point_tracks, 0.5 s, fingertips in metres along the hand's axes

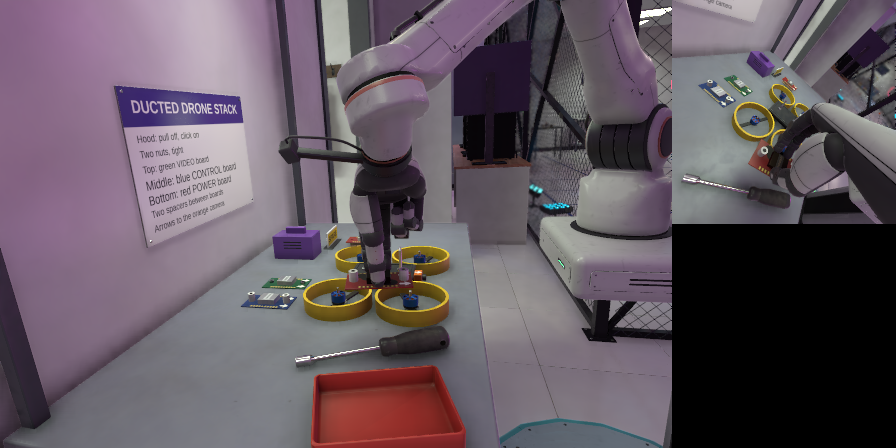R 66 68 624, 9 96 28, 11 -29 95, 26, tips 21 40 177, 34 87 178, 9 88 178, -14 61 80, -31 59 72. Base. Camera 1215, -8 -97 -25
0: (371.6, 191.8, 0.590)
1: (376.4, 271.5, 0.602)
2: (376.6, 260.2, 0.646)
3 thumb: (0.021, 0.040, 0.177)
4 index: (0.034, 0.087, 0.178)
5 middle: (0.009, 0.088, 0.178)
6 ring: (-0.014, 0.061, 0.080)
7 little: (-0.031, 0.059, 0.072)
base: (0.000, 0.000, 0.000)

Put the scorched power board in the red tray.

0: (368.3, 215.6, 0.472)
1: (375.2, 311.3, 0.491)
2: (373.5, 300.1, 0.520)
3 thumb: (0.023, 0.063, 0.171)
4 index: (0.032, 0.076, 0.175)
5 middle: (0.009, 0.078, 0.174)
6 ring: (-0.014, 0.060, 0.080)
7 little: (-0.030, 0.059, 0.072)
